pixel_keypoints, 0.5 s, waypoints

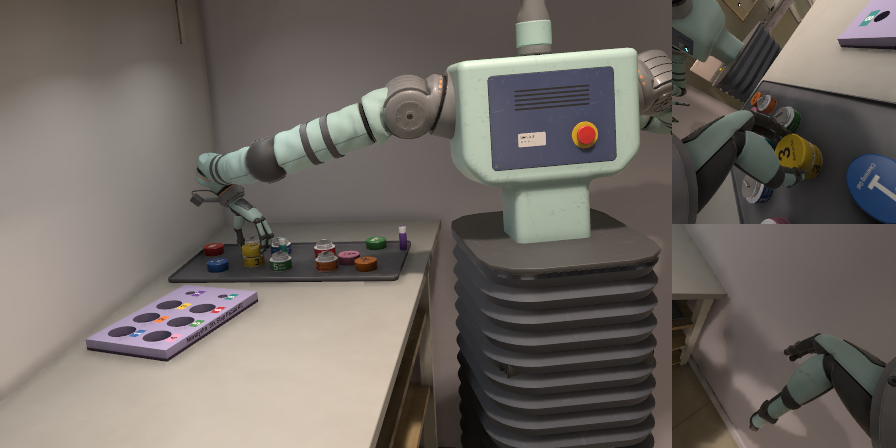R 506 -139 1892, 8 97 25, -7 -24 97, 81, tips 13 -10 103, 18 89 104, 3 90 105. L -191 53 1833, 8 96 26, -89 -5 45, 40, tips 12 -12 104, 21 -65 105, 4 -64 105. Base. Camera 544, -8 -96 -25

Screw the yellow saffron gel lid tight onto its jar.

R708337500715418500703407500t500500500m500500500 L412462501416533505418541496t505460486i497522494m500520493 B500500500
